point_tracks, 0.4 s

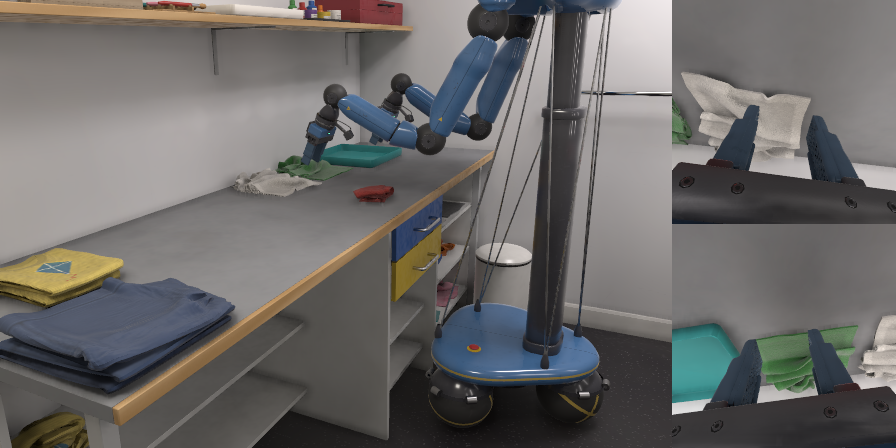R 152 -316 2177, -36 82 45, -44 28 -85, 48. L -81 -213 1905, -35 81 46, -50 25 -83, 50. Base. Camera 1273, -2 -96 -29
0: (388.7, 109.3, 2.123)
1: (379.3, 137.0, 2.206)
2: (372.3, 139.8, 2.148)
10: (322.8, 125.0, 1.850)
11: (304.3, 159.5, 1.876)
12: (315.8, 156.2, 1.934)
base: (0.000, 0.000, 0.000)

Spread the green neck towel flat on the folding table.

0: (386.2, 108.9, 2.147)
1: (375.2, 136.1, 2.229)
2: (372.3, 140.3, 2.167)
10: (324.3, 124.2, 1.888)
11: (305.3, 157.1, 1.920)
12: (320.4, 156.0, 1.969)
